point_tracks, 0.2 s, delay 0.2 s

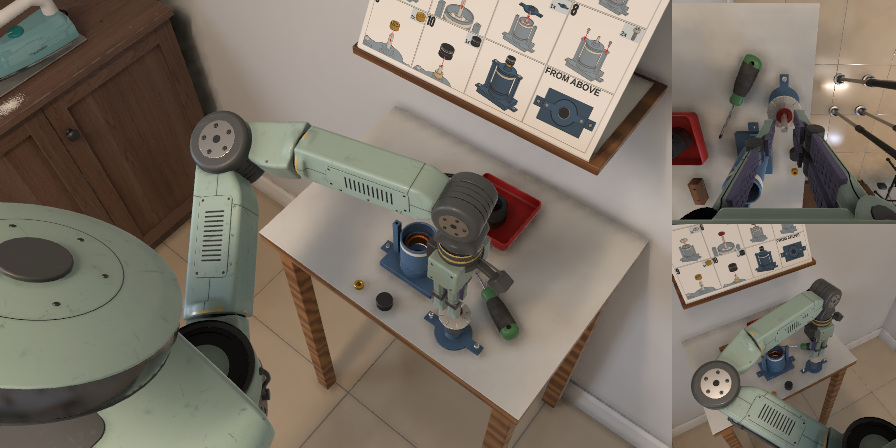R 189 118 1056, 9 57 82, -66 65 -38, 23. Base. Camera 1064, -10 -58 -81
0: (457.6, 256.9, 0.959)
1: (460.9, 287.3, 1.065)
2: (444.9, 306.0, 1.048)
base: (0.000, 0.000, 0.000)

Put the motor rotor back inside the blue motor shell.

0: (457.2, 262.5, 0.970)
1: (460.6, 292.0, 1.076)
2: (444.7, 310.6, 1.060)
